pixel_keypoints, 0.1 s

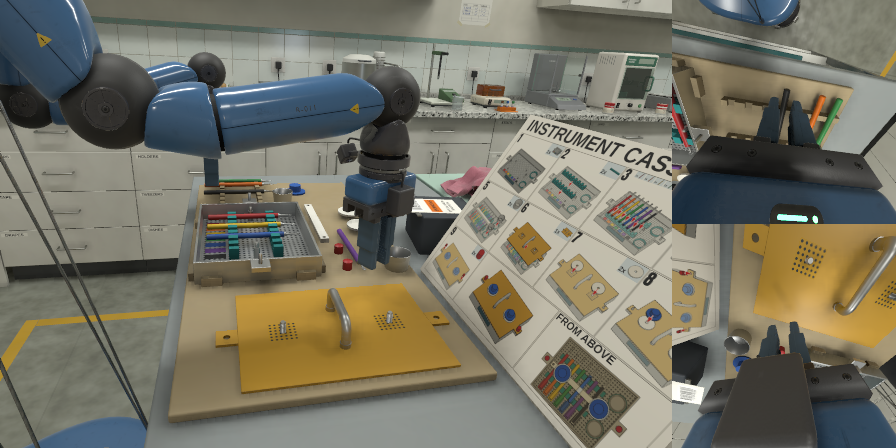R 55 47 653, -6 92 38, -73 22 -64, 18. L -274 -100 993, -5 92 38, -23 -38 90, 18. Base. Camera 355, 6 -92 -38

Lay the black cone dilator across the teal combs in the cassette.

L373351501376429501376437501 B500500500
